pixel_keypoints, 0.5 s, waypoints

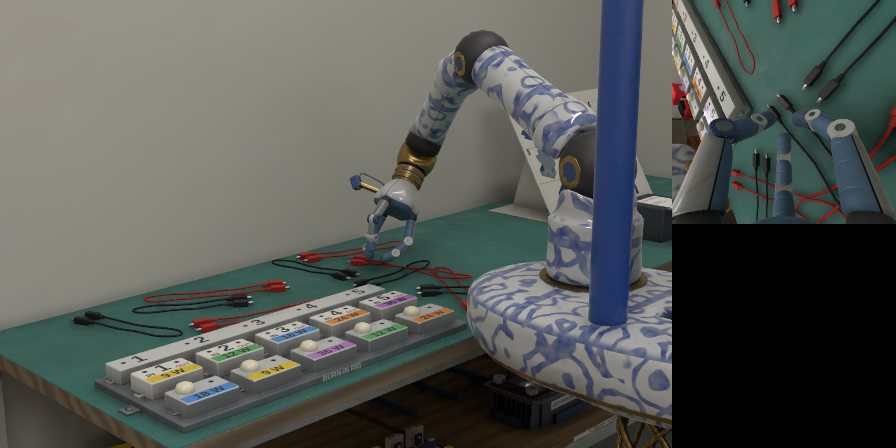R 76 51 2022, -39 86 -34, 43 49 76, 23, tips 0 -20 146, 17 10 146, -17 10 146. Base. Camera 599, -2 -97 -24

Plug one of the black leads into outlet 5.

R560472498530545501539559498t500500500i500499500m499500500 B500500500
